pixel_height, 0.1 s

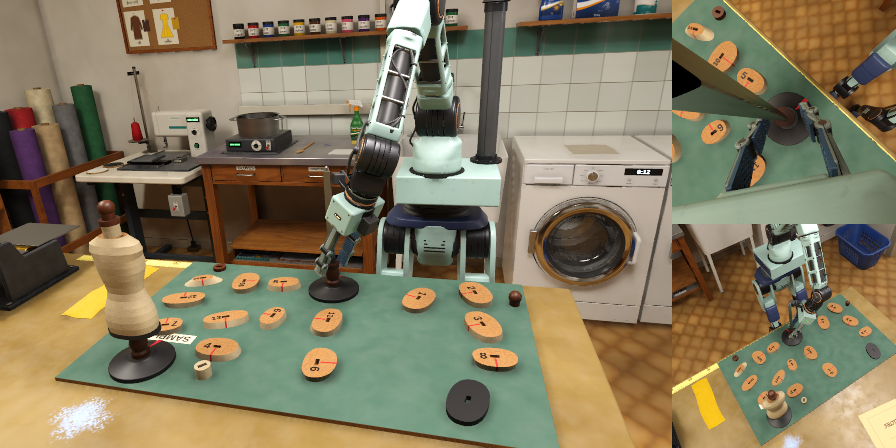R -28 438 911, -33 88 33, 70 -1 71, 54. Base. Camera 517, -2 36 93, 100 5 0

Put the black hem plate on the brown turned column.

R335260083 B500500500
